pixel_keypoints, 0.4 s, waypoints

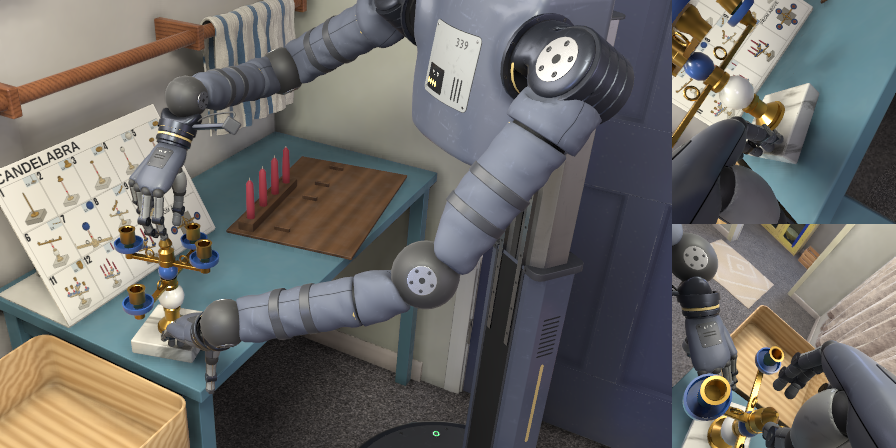R -289 2 1263, -2 87 49, -42 44 -80, 33, tips 15 24 124, 24 71 126, 6 71 125, -10 41 66, -21 39 59. L -241 242 1285, -20 80 57, 48 58 -66, 96, tips 15 12 123, 21 -106 124, 4 -106 125, -13 -107 122, -28 -104 102. Base. Camera 882, 3 -87 -49

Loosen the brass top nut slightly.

R321407503337490505317512502t500499500i500500500m500500500r500500500l500500500 L369631502375743500352673501t500500500i500500500m500503500 B500500500
